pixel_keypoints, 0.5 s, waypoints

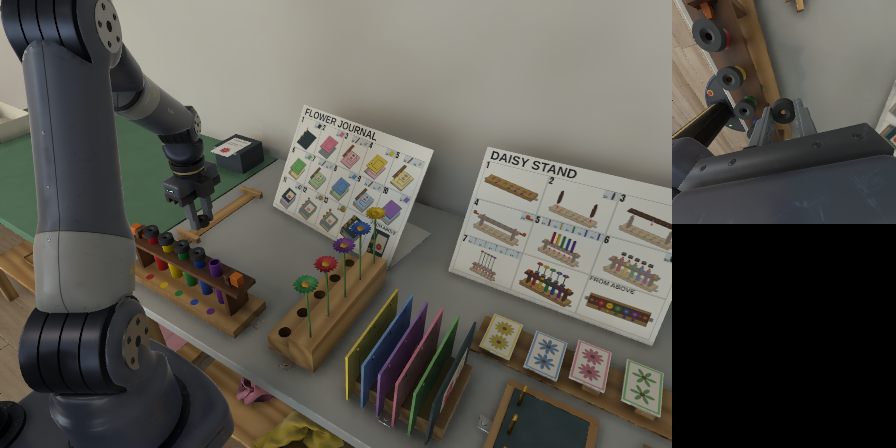R -295 -9 965, 1 80 60, 51 -53 68, 30. Base. Camera 727, -2 -80 -60

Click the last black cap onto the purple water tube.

R361452409367535417380518414 B500500500
